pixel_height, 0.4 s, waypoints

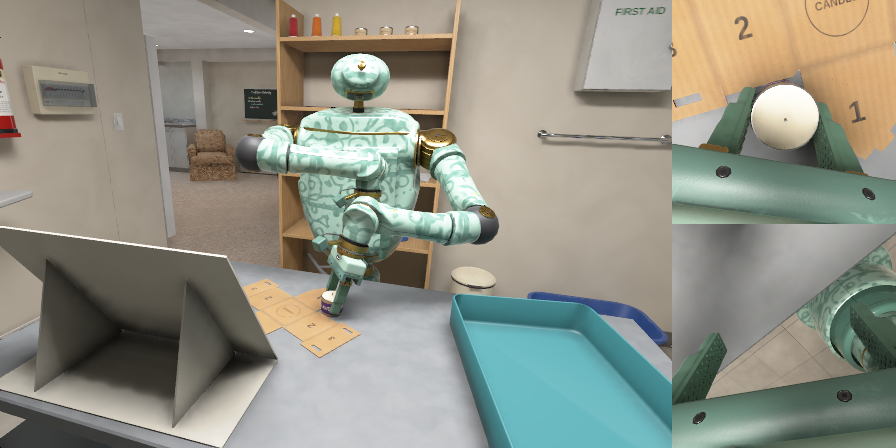R 83 335 890, -1 100 -1, -73 0 69, 109. L 3 415 745, -30 95 -9, -28 0 96, 49. Base. Camera 441, 1 29 96, 100 -3 0

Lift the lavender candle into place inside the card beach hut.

R363246107500499500500 L324293046500508500494 B500500500
